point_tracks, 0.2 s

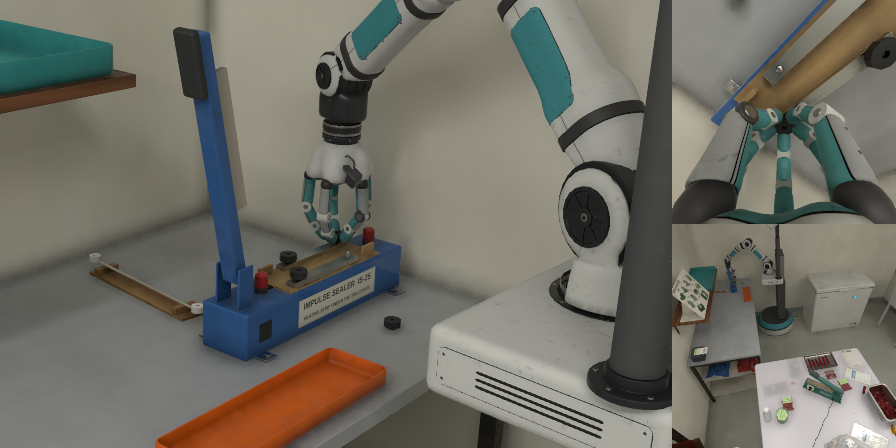R 1 11 1766, -5 94 33, -73 -26 63, 19, tips 0 -17 146, 17 -5 145, 12 13 146, -11 14 146, -17 -6 146. Base. Camera 1498, 5 -94 -33
0: (339.5, 157.0, 1.726)
1: (344.9, 233.5, 1.753)
2: (326.9, 227.1, 1.778)
3: (0.000, -0.017, 0.146)
4: (0.017, -0.005, 0.145)
5: (0.012, 0.013, 0.146)
6: (-0.011, 0.014, 0.146)
7: (-0.017, -0.006, 0.146)
base: (0.000, 0.000, 0.000)

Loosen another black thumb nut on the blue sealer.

0: (338.8, 156.4, 1.725)
1: (342.6, 230.7, 1.762)
2: (327.8, 228.6, 1.768)
3: (0.000, -0.004, 0.138)
4: (-0.002, 0.000, 0.134)
5: (-0.003, -0.004, 0.133)
6: (0.002, -0.001, 0.134)
7: (0.002, 0.005, 0.134)
